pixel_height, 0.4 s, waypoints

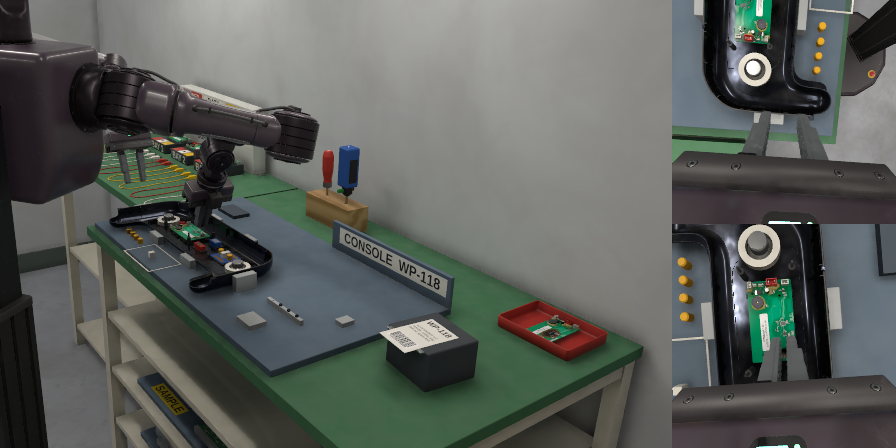R -307 600 1634, -25 91 33, 80 0 60, 6. L -500 534 1758, 21 94 -28, -80 0 -60, 30. Base. Camera 664, 1 34 94, 100 -4 0

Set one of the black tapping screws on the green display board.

R201223056500500500494 L134177131 B500500500
